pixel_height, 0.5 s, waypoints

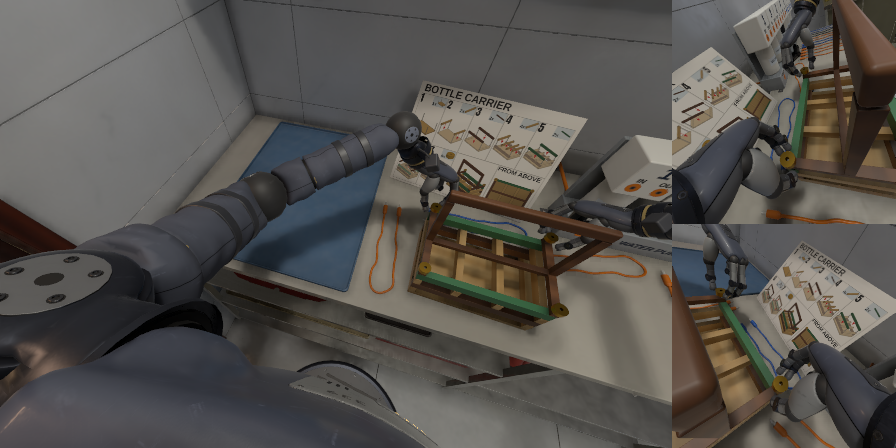R 503 507 317, -27 96 -7, -24 0 97, 31, tips 14 24 125, 24 70 126, 6 69 125, -10 40 60, -21 39 55. L 250 506 410, 5 96 -26, -98 -1 -20, 30, tips 15 -24 124, 24 -69 125, 7 -69 125, -10 -41 59, -22 -41 53. Base. Head 25 55. Camera 643, 0 82 57, 100 0 0

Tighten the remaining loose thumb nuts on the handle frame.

R552235137500428500501t500500500i500500500m500500500r500499506l500500505 L435205138500431499499t500500500i500500500m500500500r500501506l501502505 B500500500 E501499
